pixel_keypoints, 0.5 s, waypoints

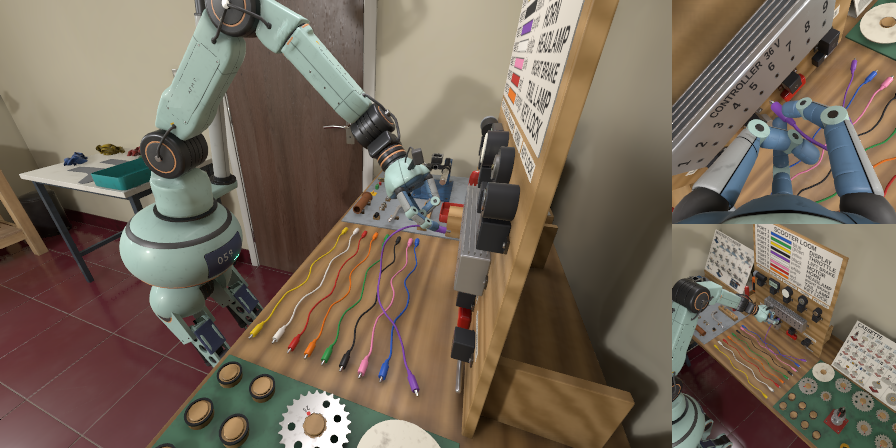R 195 3 596, 46 85 -25, -79 52 33, 17, tips 0 28 101, 10 0 141, -12 1 142. Base. Camera 1305, -4 -88 -48

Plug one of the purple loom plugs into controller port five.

R576430489614500492604508483t500500500i484499492m518498491 B500500500
